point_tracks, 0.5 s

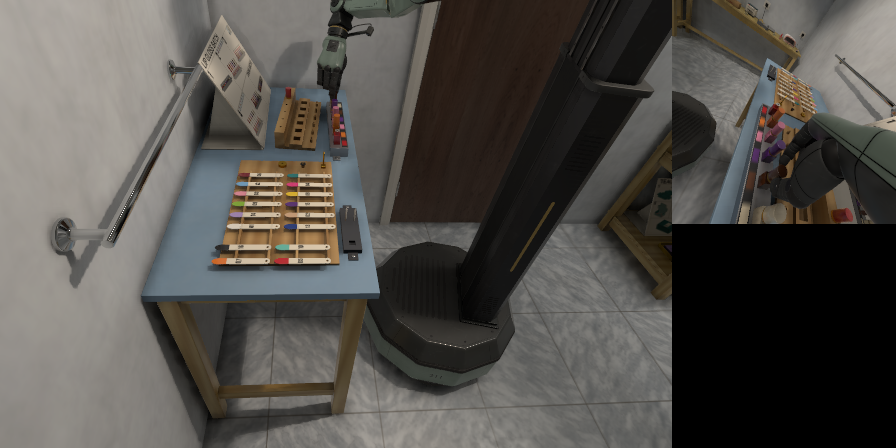R -7 -446 1251, -6 71 70, -29 66 -70, 11, tips 19 35 149, 21 78 150, 8 52 90, -13 48 80. Base. Camera 1415, 6 -72 -69
0: (335.2, 54.4, 1.167)
1: (334.3, 89.2, 1.261)
2: (331.6, 92.9, 1.240)
3: (0.019, 0.035, 0.149)
4: (0.021, 0.078, 0.150)
5: (0.008, 0.052, 0.090)
6: (-0.013, 0.048, 0.080)
base: (0.000, 0.000, 0.000)

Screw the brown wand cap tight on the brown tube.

0: (335.2, 55.0, 1.169)
1: (334.8, 90.6, 1.258)
2: (331.3, 92.5, 1.246)
3: (0.021, 0.046, 0.146)
4: (0.022, 0.066, 0.148)
5: (0.008, 0.052, 0.087)
6: (-0.013, 0.049, 0.077)
